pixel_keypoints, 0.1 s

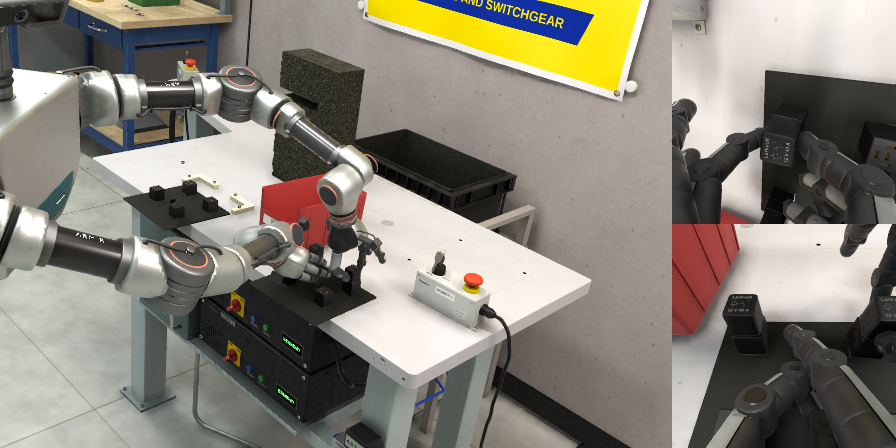R -54 102 1811, 48 25 84, 77 34 -54, 0, tips 0 25 136, 23 9 155, 0 33 156, -23 7 155. L 35 109 1779, 12 80 59, -70 49 -52, 21, tips 0 18 144, 23 -78 145, 0 -20 148, -23 -81 144. Base. Camera 921, 12 -89 -43

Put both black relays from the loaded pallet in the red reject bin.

R448556504471570504478576504t500506495i500499500m500486499r500500499 L515500505512570502520563498t500473486i500500500m500545471r500503502 B500500500
